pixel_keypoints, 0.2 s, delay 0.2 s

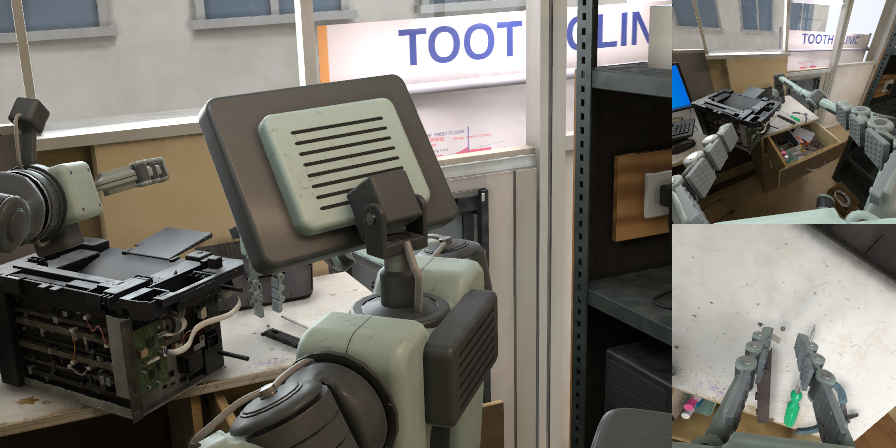R -140 166 1743, 4 96 28, 82 -19 54, 31. L -243 -39 901, 15 -14 98, 94 -27 -19, 116. Camera 1399, -6 -96 -26

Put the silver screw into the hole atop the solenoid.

R427536500420623500441614501 L218462500
